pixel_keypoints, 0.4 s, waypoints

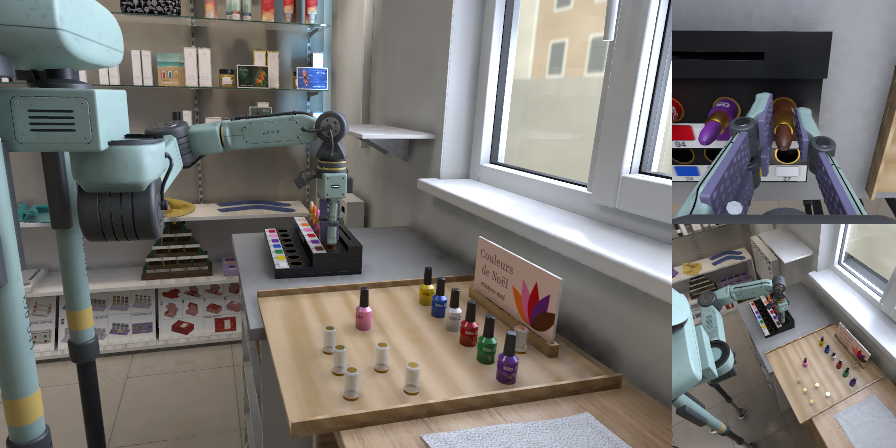R -13 25 1134, -2 97 25, 21 25 -95, 19. Base. Camera 402, 2 -97 -25

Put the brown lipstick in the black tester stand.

R495442501492515498495521504 B500500500
